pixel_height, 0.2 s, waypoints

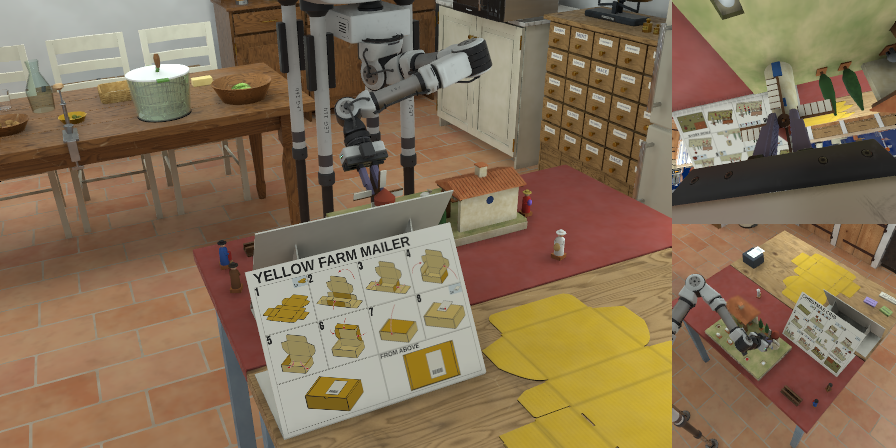R 61 699 1530, 27 71 -66, 93 0 38, 17. Base. Camera 847, -2 46 89, 100 5 0

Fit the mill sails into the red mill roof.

R375189147501501501508 B500500500
